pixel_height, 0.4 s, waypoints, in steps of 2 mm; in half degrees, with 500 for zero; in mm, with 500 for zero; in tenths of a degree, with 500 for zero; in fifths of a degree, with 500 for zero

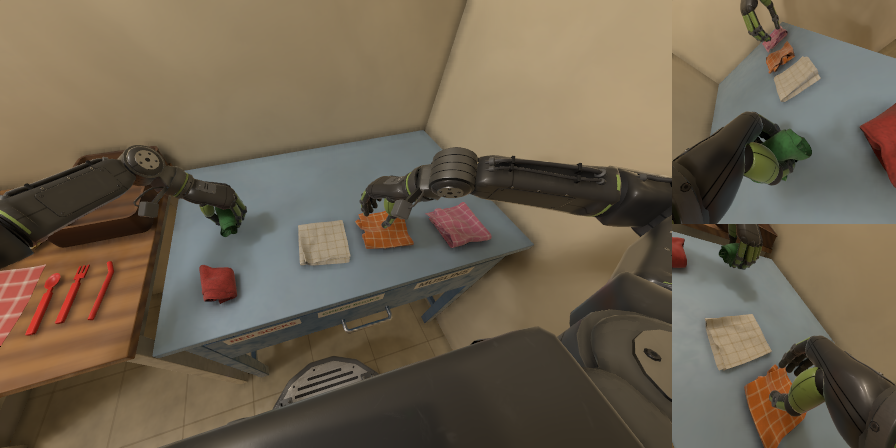R 99 436 360, -3 100 1, -69 -3 72, 38, tips 15 21 124, 21 73 126, 4 73 126, -12 74 121, -28 76 109. L -280 487 381, 0 100 -1, -97 -1 -26, 12, tips 15 -34 124, 22 -61 126, 4 -61 125, -13 -57 122, -27 -57 109. Base. Head -15 52. Camera 1369, 0 79 61, 100 0 0

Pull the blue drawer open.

R376216466500500500499t500500500i500500500m500501500r500500500 L229215456501500501488t502485495i499509497m500505498r500501499l500500500 B500500500 E500500
